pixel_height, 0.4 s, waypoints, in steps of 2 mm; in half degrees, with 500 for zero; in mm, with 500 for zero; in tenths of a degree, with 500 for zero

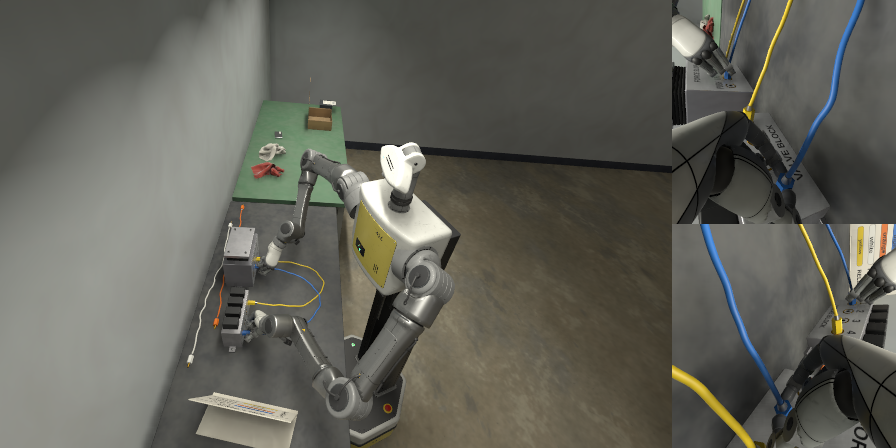R -228 1195 1042, -68 71 18, 0 26 -97, 5, tips 17 37 123, 18 67 124, 7 49 67, -11 47 60. L -219 1195 701, -66 73 -18, 7 -17 -98, 5, tips 17 -37 122, 19 -68 123, 7 -49 68, -11 -47 60. Base. Camera 2108, 7 65 75, 99 -10 0

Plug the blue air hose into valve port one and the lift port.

R260263465500500500507t499493500i499506499m500499504r500499503 L247331465500500500507t499506500i499495500m500501504r500501503
